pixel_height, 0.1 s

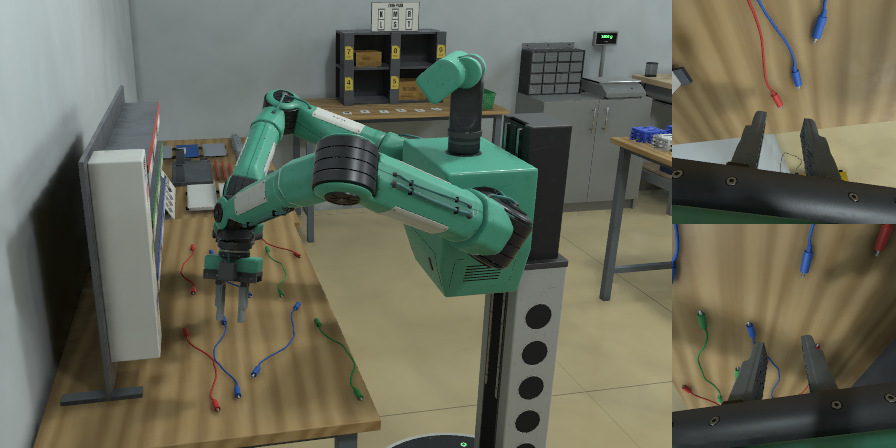R -248 669 1616, -17 94 31, -86 1 -51, 33. L -213 659 1301, -7 96 -27, 98 1 -20, 34. Base. Camera 822, 0 33 94, 100 0 0

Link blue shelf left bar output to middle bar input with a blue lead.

R226282104501513503493 L229343109494479501493 B500500500
